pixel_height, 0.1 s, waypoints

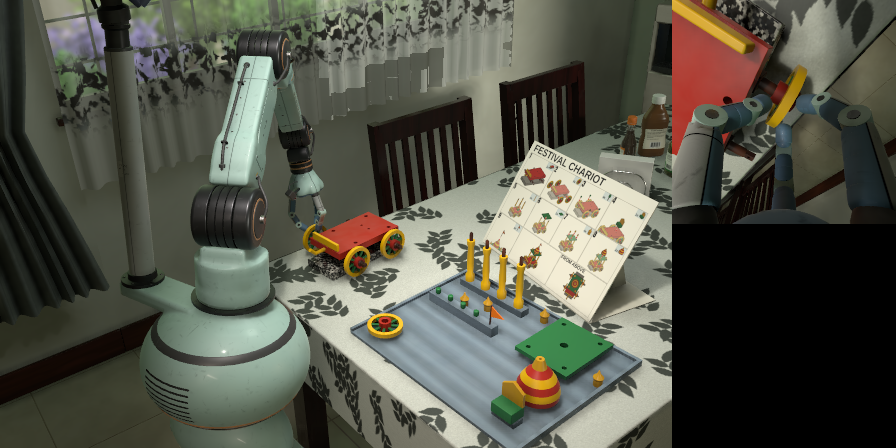R -117 875 1655, 12 98 -15, -63 19 76, 28, tips 0 -22 147, 19 11 147, -19 11 147. Base. Camera 961, -3 47 88, 100 6 0

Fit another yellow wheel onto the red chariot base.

R314223090491500492501t500500499i501500500m499500500 B500500500
